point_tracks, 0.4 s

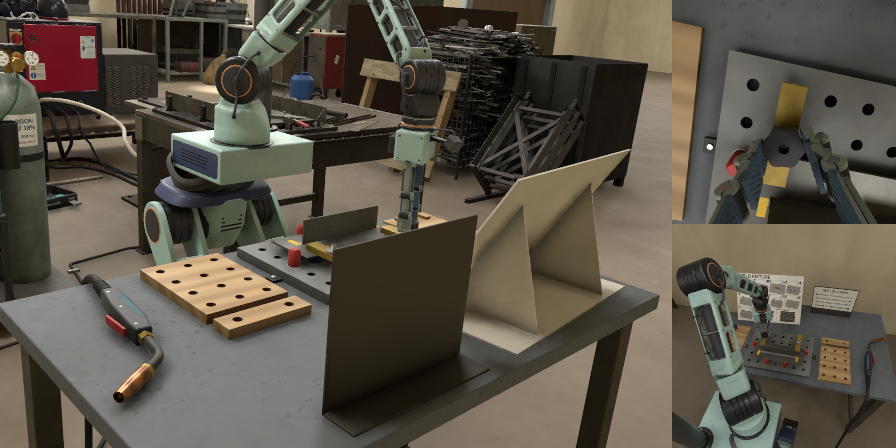R 146 -11 1384, -6 95 31, -36 27 -90, 40. Base. Camera 488, 7 -95 -31
0: (413.3, 159.1, 1.347)
1: (411.2, 213.7, 1.410)
2: (403.5, 221.4, 1.357)
base: (0.000, 0.000, 0.000)

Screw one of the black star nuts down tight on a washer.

0: (414.0, 159.2, 1.346)
1: (419.9, 215.1, 1.405)
2: (395.9, 220.2, 1.361)
